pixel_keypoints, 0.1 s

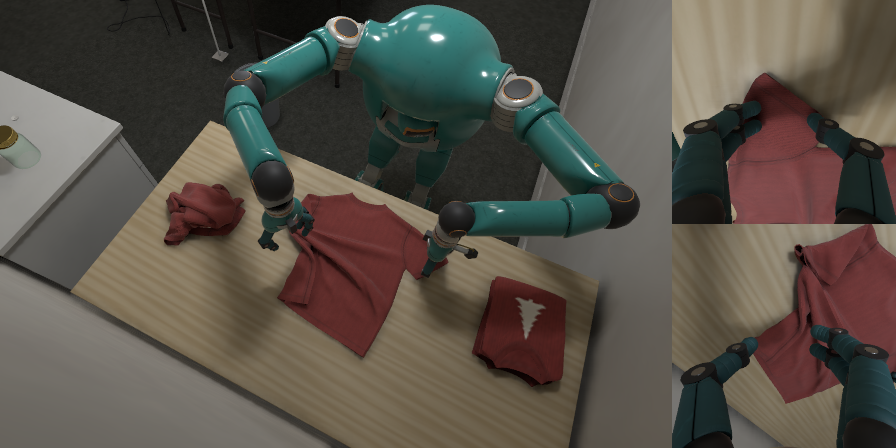R -110 30 890, 1 45 89, 80 -53 26, 58, tips 0 -38 145, 12 37 146, -12 37 147. L 243 93 997, -1 44 90, -45 80 -40, 51, tips 0 35 145, 12 -33 147, -12 -33 146. Base. Camera 950, 1 -44 -90

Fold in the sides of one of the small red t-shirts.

R449489489439539490470510492t500499500i500501500m500501500 L604525501586571499597533502t500500500i500500500m500500501 B500500500
